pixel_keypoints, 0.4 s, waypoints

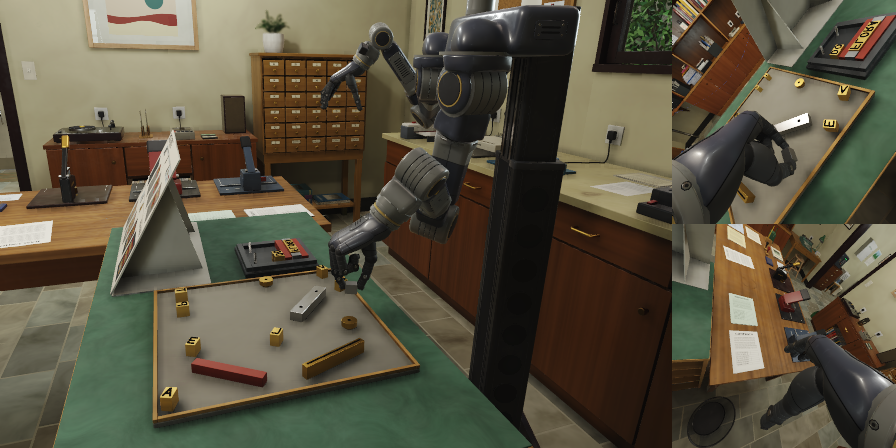R 17 -371 1519, -2 95 32, -96 -11 27, 96, tips 15 -12 123, 21 106 124, 4 106 125, -13 107 122, -28 104 102. L 27 106 881, -1 95 32, 100 2 -4, 8, tips 15 -29 124, 15 -61 125, 7 -44 67, -10 -40 59, -21 -39 54. Base. Camera 446, 2 -95 -32

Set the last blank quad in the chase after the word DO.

R505263500t500500500 L482464563493552562483553561t501486495i502514495m500500496r500499498l500499497 B500500500
